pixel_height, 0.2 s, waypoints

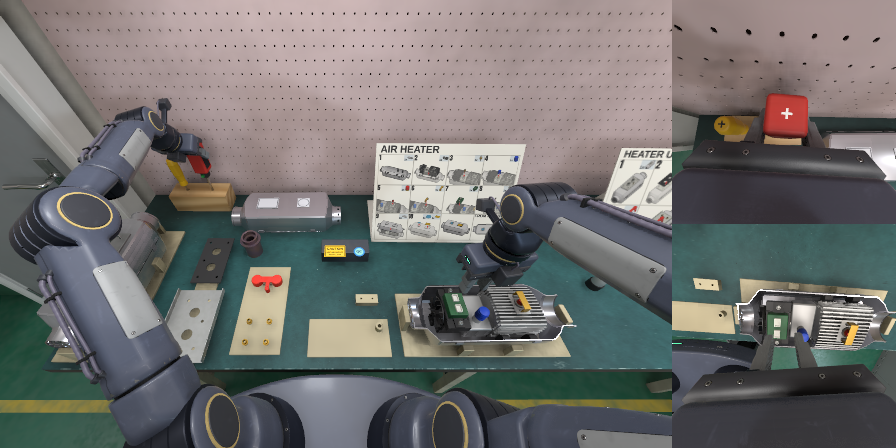R 280 485 259, 0 100 0, 99 0 16, 30. L -423 469 691, 4 77 64, 100 0 -6, 42. Base. Head 0 49. Camera 677, 0 75 66, 100 0 0

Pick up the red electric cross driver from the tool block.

R473284193500500501500 L200145259500510500490 B500501500 E496500
